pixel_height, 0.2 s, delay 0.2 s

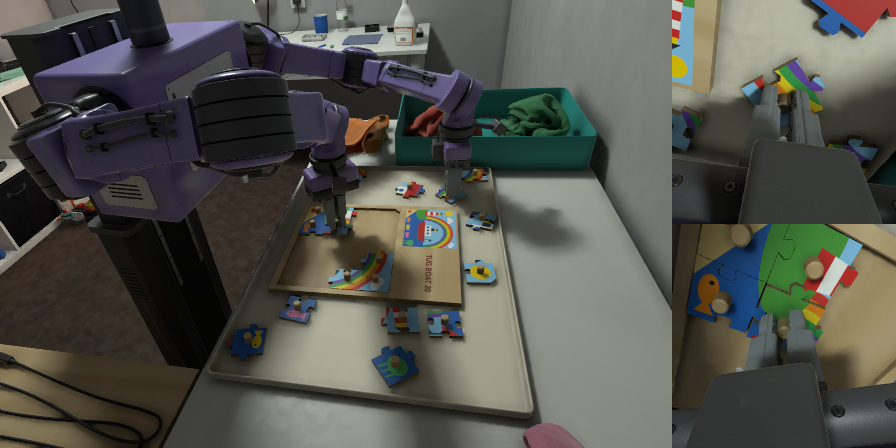R -49 500 705, 0 100 0, 92 0 40, 11. L 208 508 802, 0 100 0, 9 0 100, 12. Base. Camera 534, -6 58 81, 100 10 0

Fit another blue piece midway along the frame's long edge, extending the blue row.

R335221029500500500496 L451188024500500500495 B500500500
